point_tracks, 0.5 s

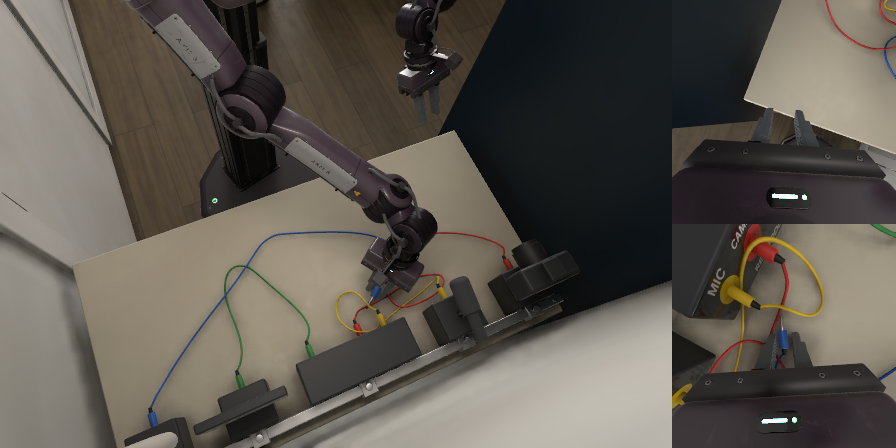R 88 139 987, -25 61 75, -84 -52 14, 21. L 213 -255 1060, 25 69 68, -78 56 -29, 30. Base. Camera 975, 8 -37 -92
0: (395.9, 256.7, 0.897)
1: (384.5, 293.3, 0.984)
2: (367.8, 282.9, 0.989)
10: (421.2, 63.5, 0.979)
11: (419.9, 117.3, 1.053)
12: (435.6, 106.6, 1.067)
base: (0.000, 0.000, 0.000)

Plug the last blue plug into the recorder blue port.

0: (395.6, 256.7, 0.897)
1: (380.0, 290.7, 0.985)
2: (371.8, 285.5, 0.988)
10: (421.3, 63.5, 0.979)
11: (420.0, 117.3, 1.053)
12: (435.7, 106.6, 1.068)
